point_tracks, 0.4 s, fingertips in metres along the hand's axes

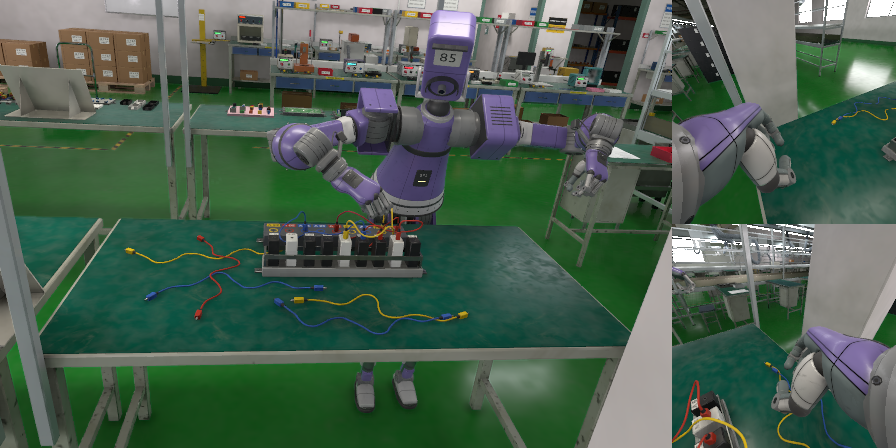R 100 -28 1195, 37 66 65, 68 28 -67, 11, tips 17 28 106, 18 65 108, 6 44 74, -10 40 66. L 638 -80 1353, -51 79 35, 2 -40 92, 9, tips 17 -30 106, 18 -64 108, 7 -44 74, -10 -40 66. Base. Camera 692, 7 -91 -40
0: (359.6, 175.5, 1.117)
1: (371.9, 209.7, 1.206)
2: (381.5, 213.1, 1.185)
3 thumb: (0.017, 0.028, 0.106)
4 index: (0.018, 0.065, 0.108)
5 middle: (0.006, 0.044, 0.074)
6 ring: (-0.010, 0.040, 0.066)
10: (599.6, 157.1, 1.311)
11: (566.7, 191.9, 1.366)
12: (571.2, 195.6, 1.339)
13 thumb: (0.017, -0.030, 0.106)
14 index: (0.018, -0.064, 0.108)
15 middle: (0.007, -0.044, 0.074)
16 ring: (-0.010, -0.040, 0.066)
base: (0.000, 0.000, 0.000)

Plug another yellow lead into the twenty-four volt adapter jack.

0: (389.1, 198.6, 1.083)
1: (396.3, 230.9, 1.176)
2: (406.7, 235.5, 1.157)
3 thumb: (0.017, 0.029, 0.106)
4 index: (0.017, 0.065, 0.108)
10: (599.8, 157.3, 1.310)
11: (566.9, 192.0, 1.366)
12: (571.3, 195.7, 1.339)
13 thumb: (0.017, -0.029, 0.106)
14 index: (0.017, -0.065, 0.108)
16 ring: (-0.010, -0.040, 0.065)
